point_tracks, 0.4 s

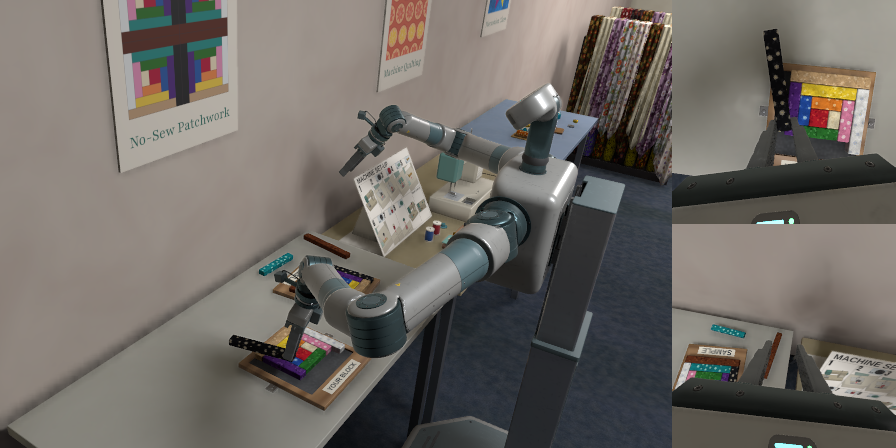R 39 -188 2103, -55 57 61, 49 -37 79, 45. L -115 326 1562, -27 83 49, 30 -41 86, 26. Base. Camera 1106, 7 -89 -46
0: (366.5, 146.0, 2.030)
1: (341.8, 171.4, 2.077)
2: (350.6, 165.8, 2.129)
10: (301.4, 314.5, 1.503)
11: (293.4, 344.5, 1.582)
12: (286.9, 355.2, 1.542)
base: (0.000, 0.000, 0.000)

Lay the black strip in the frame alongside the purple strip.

0: (366.5, 146.0, 2.030)
1: (341.8, 171.4, 2.077)
2: (350.6, 165.7, 2.129)
10: (312.7, 332.1, 1.472)
11: (306.5, 361.6, 1.553)
12: (297.4, 370.4, 1.521)
